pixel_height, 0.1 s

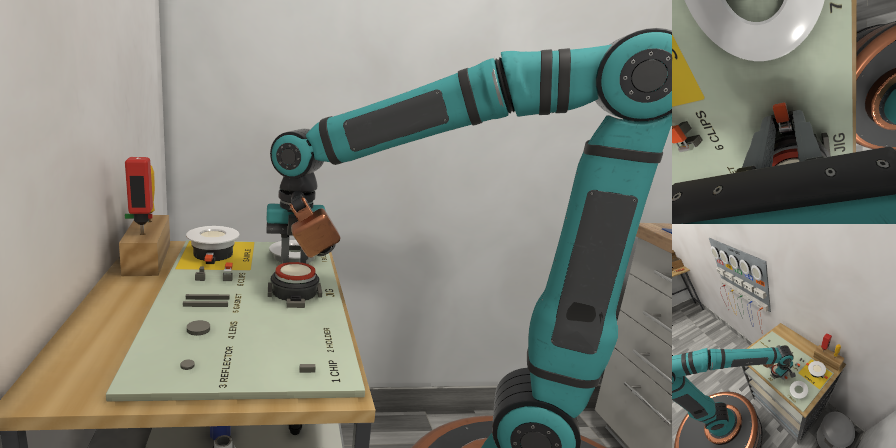R -59 377 921, 0 100 0, 99 0 11, 23. Camera 418, 2 30 95, 100 -6 0

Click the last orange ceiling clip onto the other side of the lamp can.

R293256059500500500505
